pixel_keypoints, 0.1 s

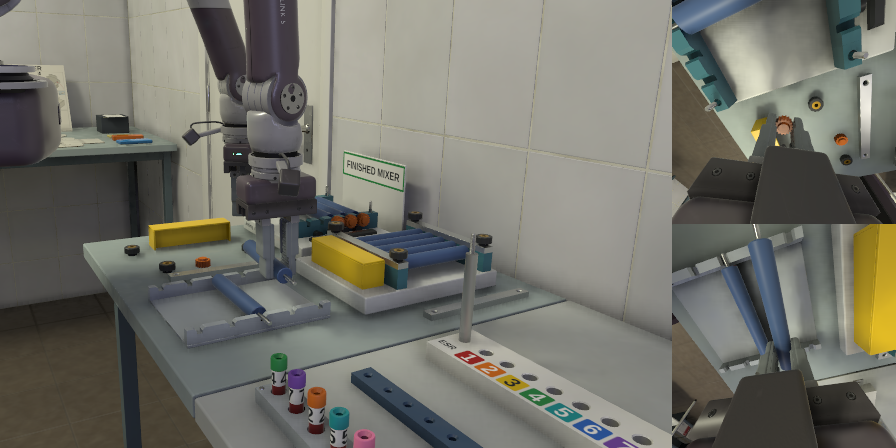R -79 56 833, -1 97 26, 90 -11 43, 21. L -176 -31 1151, -3 96 26, 3 26 -96, 23. Base. Camera 339, 3 -97 -25

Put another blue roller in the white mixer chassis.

R435417503432549511447547496 L397360483402459495402456476 B500500500
